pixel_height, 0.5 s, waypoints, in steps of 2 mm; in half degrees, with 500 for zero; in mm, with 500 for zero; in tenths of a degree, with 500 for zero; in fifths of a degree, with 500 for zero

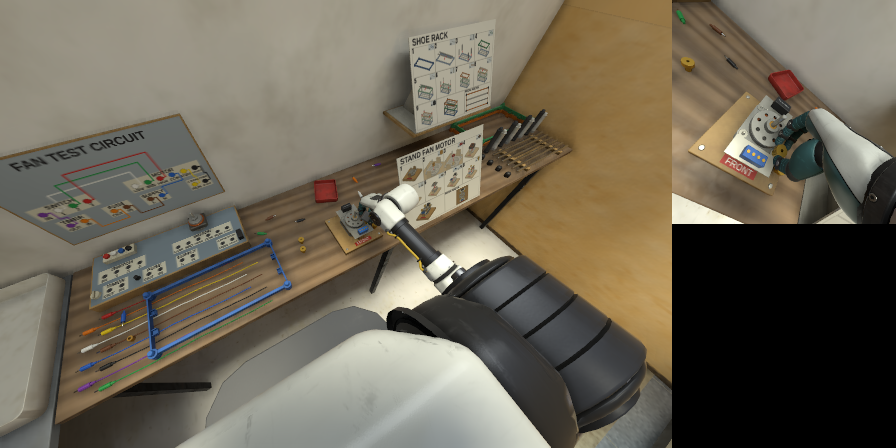R 114 659 485, 1 100 -1, -51 1 86, 14, tips 15 33 124, 24 61 125, 6 62 125, -10 41 58, -22 41 52. Base. Head -29 55. Camera 1553, 0 82 57, 100 0 0

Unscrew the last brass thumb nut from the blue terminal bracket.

R367218447500440501486t500507498i499496499m500498499r500501500l500501500 B500500500
